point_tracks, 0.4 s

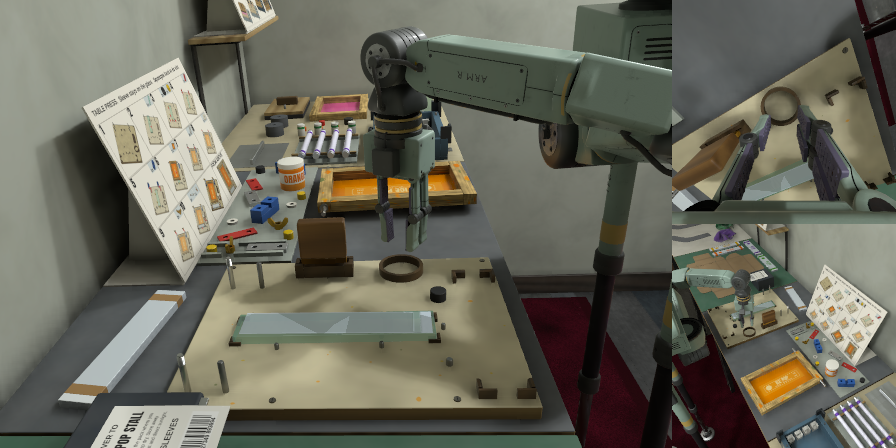R 95 11 831, 7 91 41, 82 18 -54, 34. Base. Camera 454, -7 -90 -42
0: (398.1, 150.7, 0.782)
1: (384.3, 227.0, 0.846)
2: (417.3, 233.8, 0.817)
base: (0.000, 0.000, 0.000)

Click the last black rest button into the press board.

0: (359.3, 130.4, 0.865)
1: (349.2, 201.0, 0.929)
2: (378.1, 206.6, 0.900)
